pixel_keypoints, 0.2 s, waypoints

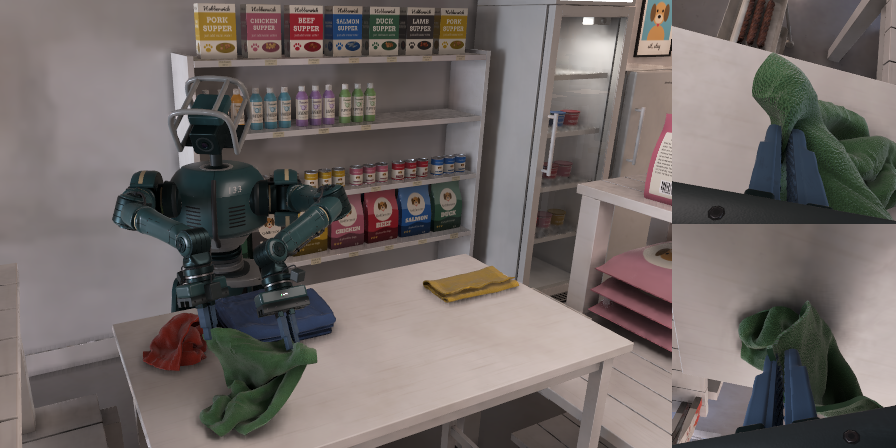R -281 246 1342, 18 98 3, 58 -13 81, 4. L -96 262 1315, 26 93 -24, -89 13 -45, 7. Base. Camera 1723, 1 -95 -33

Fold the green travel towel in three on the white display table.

R366573498371655495380649500 L441584503449663504462658507 B500500500
